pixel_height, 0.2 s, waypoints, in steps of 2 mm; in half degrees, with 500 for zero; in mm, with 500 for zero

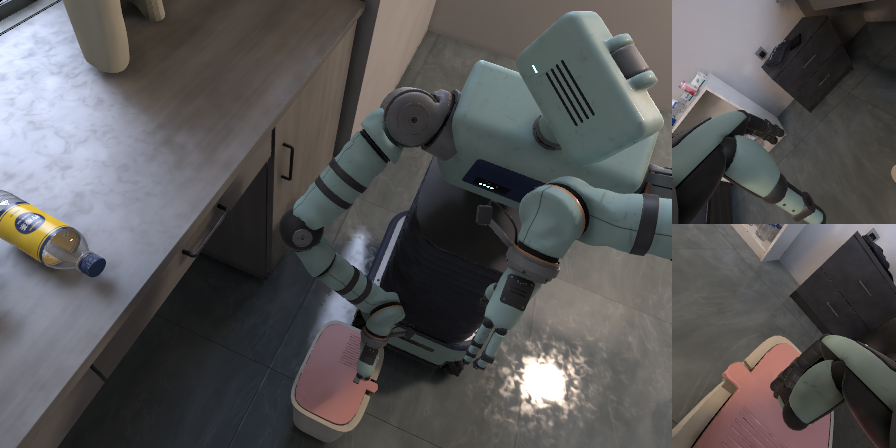R 212 1088 339, 0 100 0, -38 0 -93, 0, tips 18 39 68, 14 43 105, 5 37 63. L 285 573 251, 0 100 0, 38 0 93, 81, tips 13 10 103, 18 -89 104, 3 -89 105. Camera 1433, 11 80 59, 99 -13 0

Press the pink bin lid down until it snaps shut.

R352372167500500500500t500499500i501498499m500500500 L478328430
